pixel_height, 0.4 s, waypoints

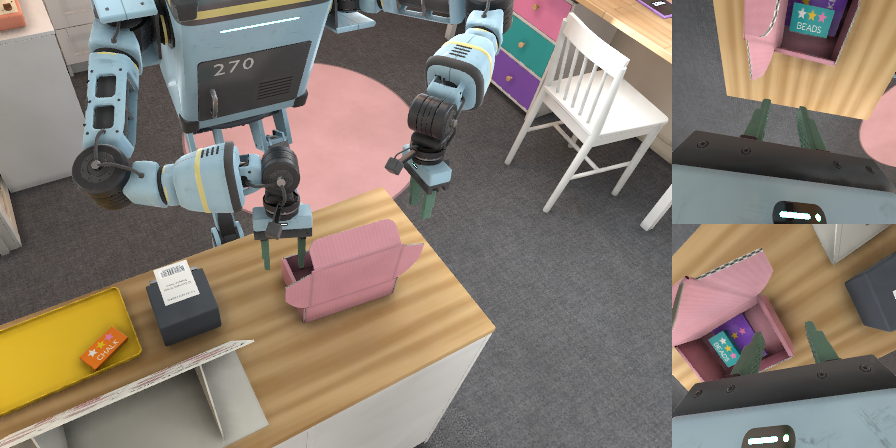R -41 898 647, 5 96 -28, -99 1 -13, 57. L 233 822 749, 6 99 -16, -37 17 91, 37. Base. Camera 1034, 5 77 64, 100 -7 0

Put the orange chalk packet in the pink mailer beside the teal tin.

R205280151503532501500 L419205213500500500500 B500500500
